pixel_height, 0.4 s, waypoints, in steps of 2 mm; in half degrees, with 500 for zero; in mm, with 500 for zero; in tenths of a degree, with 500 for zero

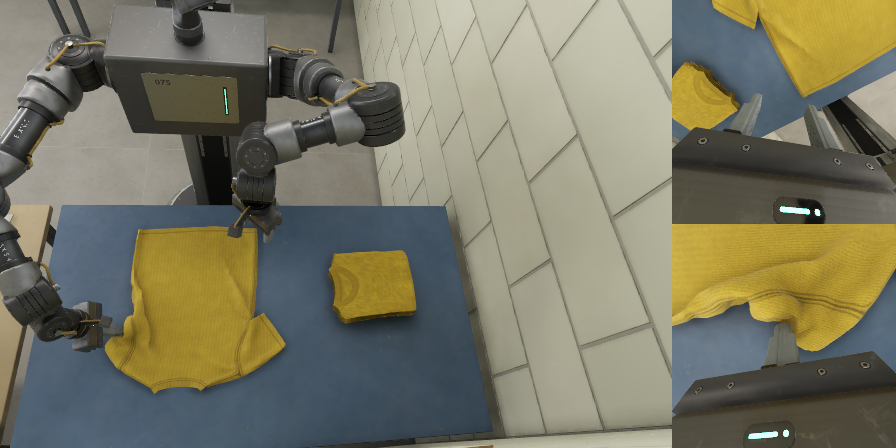R -390 1257 285, 41 90 10, 24 0 -97, 0. L -40 993 483, 0 100 0, -75 0 66, 60. Base. Camera 2075, 13 88 45, 99 -15 0

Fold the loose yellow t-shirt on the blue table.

R115331407500500501500 L256228541
